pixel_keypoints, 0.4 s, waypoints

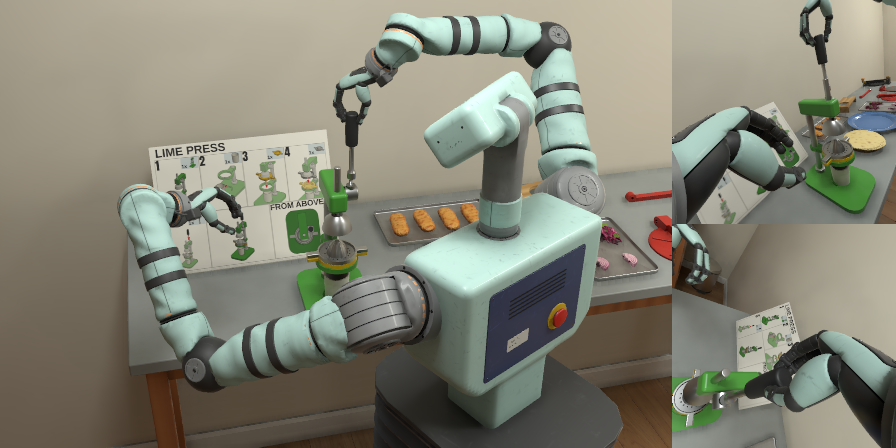R 33 -208 1541, 1 83 55, -88 -26 41, 18, tips 13 25 104, 19 56 105, 4 55 105. L -194 -6 1484, 62 56 55, -19 79 -59, 27, tips 12 -19 104, 18 -59 105, 4 -59 105. Base. Camera 1103, 0 -84 -54

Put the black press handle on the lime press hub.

R517259503521347505511343500t501521492i499486495m500493498 L352438499393511499400479501t500500500i500500500m500500500 B500501500
